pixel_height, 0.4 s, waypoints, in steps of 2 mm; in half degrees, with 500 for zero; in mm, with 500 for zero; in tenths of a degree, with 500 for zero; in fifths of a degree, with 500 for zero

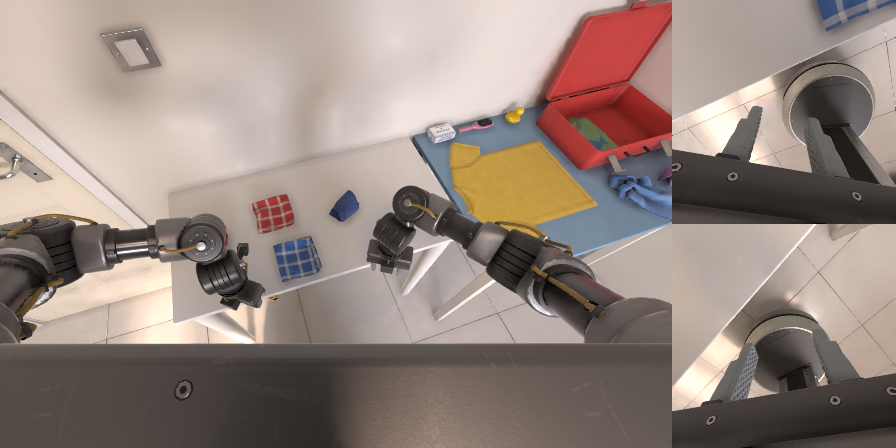R 144 790 309, 6 100 -2, 97 -6 -25, 60. L -226 756 212, 0 100 2, 94 1 -33, 47. Base. Head 0 60. Camera 1622, 0 87 50, 100 0 0

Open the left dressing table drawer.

R386268416500500501500 L252309424508468499500 B500500500
